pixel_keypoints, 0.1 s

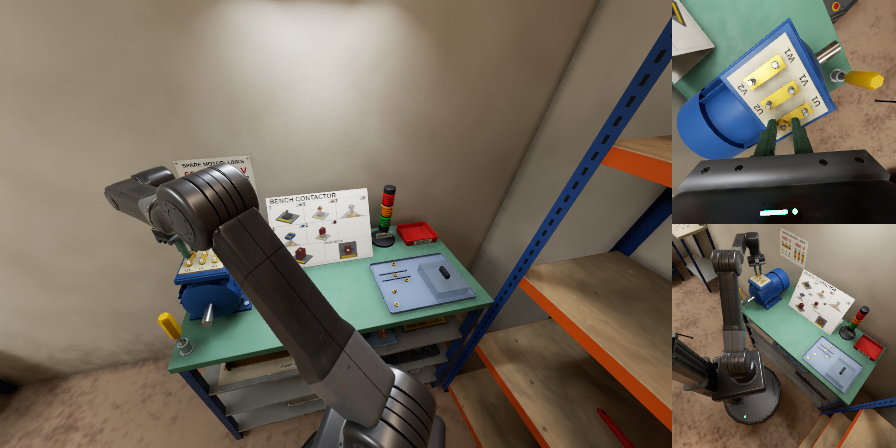R -442 82 724, 0 81 59, -28 57 -78, 21. Base. Camera 739, 0 -81 -59

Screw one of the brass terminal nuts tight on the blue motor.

R339490500357531501351545499 B500500500
